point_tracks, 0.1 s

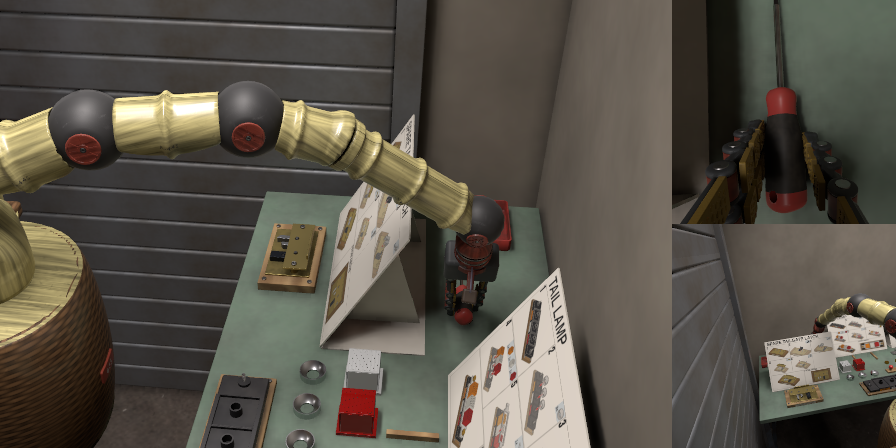R 243 148 1561, 4 55 83, 99 6 -9, 32. Base. Camera 1078, 0 -80 -59
0: (468.5, 268.8, 1.461)
1: (448.8, 299.6, 1.563)
2: (476.3, 301.6, 1.559)
base: (0.000, 0.000, 0.000)

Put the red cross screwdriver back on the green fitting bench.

0: (468.1, 270.3, 1.463)
1: (456.8, 301.5, 1.564)
2: (467.4, 302.2, 1.562)
